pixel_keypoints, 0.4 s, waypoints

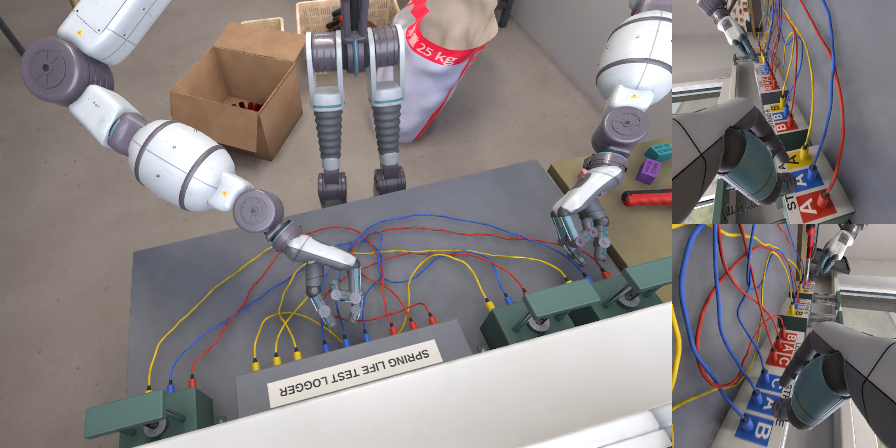R 11 175 770, 18 98 -7, 98 -18 3, 9, tips 21 38 153, 23 78 155, 9 56 80. L 505 61 812, 23 97 -7, 97 -22 11, 7, tips 22 -39 153, 23 -78 155, 9 -56 81. Camera 828, -6 -57 -82

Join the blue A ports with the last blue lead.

R487492478488590478507585478t500499500i500502500m500498512 L733407479758493479742499478t500502501i500498500m500502509
